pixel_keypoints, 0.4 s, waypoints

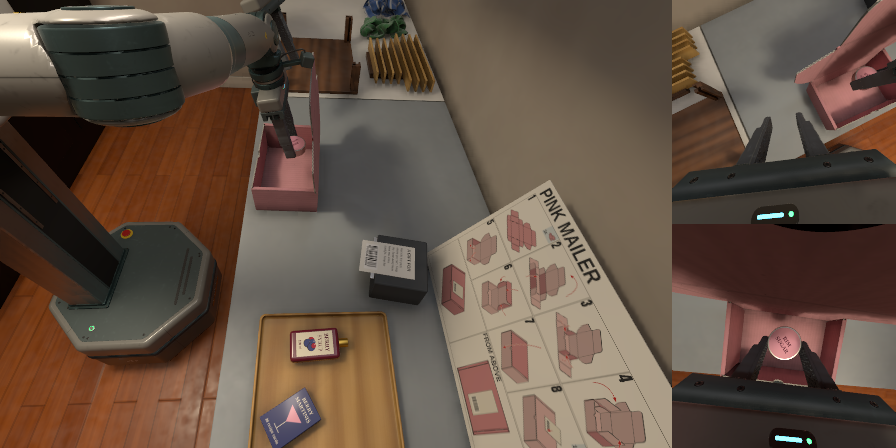R -112 -200 802, 14 57 81, 1 81 -58, 57. L -125 -443 871, 35 65 68, -28 76 -58, 45. Base. Camera 660, 6 -58 -81

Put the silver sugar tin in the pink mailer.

R452356578465398563463423575 L432182500 B500500500
